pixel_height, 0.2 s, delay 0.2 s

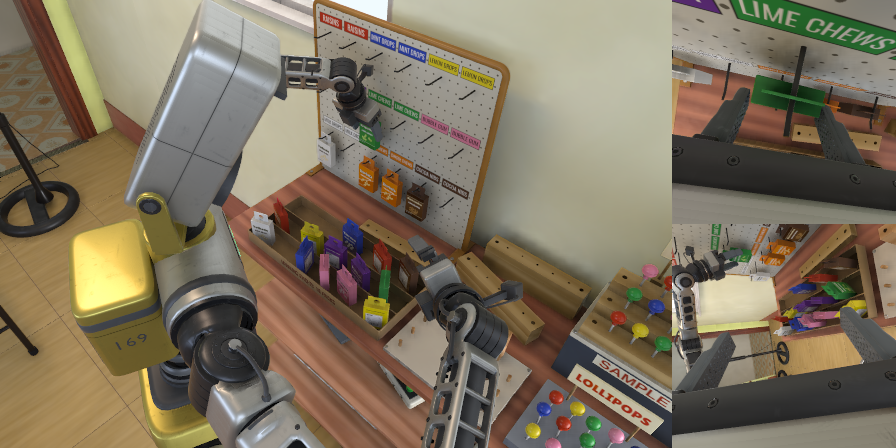R 148 647 540, -11 47 88, 44 81 -38, 110. L 70 734 1089, 30 90 31, 72 0 -70, 69. Base. Camera 1002, -1 70 71, 100 1 0

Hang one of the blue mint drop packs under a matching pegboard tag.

R429271355 L352165215499503500500 B500500500
